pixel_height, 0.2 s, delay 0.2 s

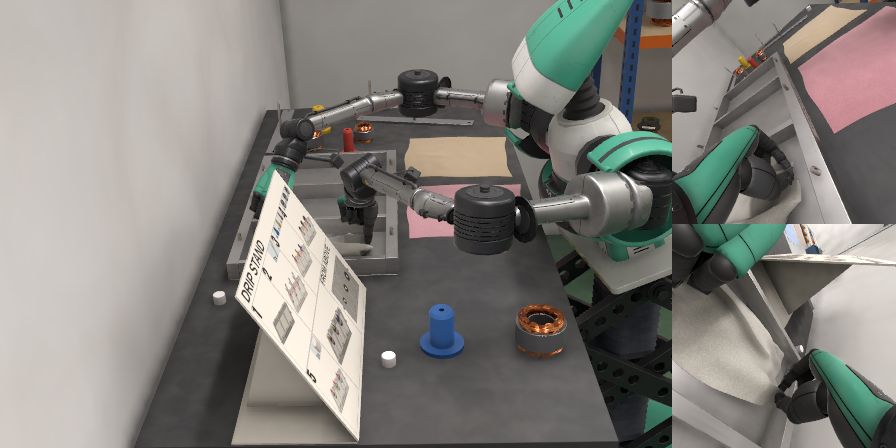R -204 793 1510, -43 90 2, -6 -1 -100, 0, tips 15 42 123, 17 56 125, 6 46 62, -10 43 56, -23 42 51. L 7 819 1498, 0 100 -1, 10 -1 -99, 0, tips 15 -40 123, 16 -55 124, 6 -45 63, -10 -43 56, -22 -42 51. Base. Camera 845, -3 46 89, 100 7 0

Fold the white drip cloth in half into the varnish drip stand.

R264223069499500500500t501505499i500493498m500500500r501500499l500500500 L366221064501502500500t501488496i502512496m500500500r500500500l501501500
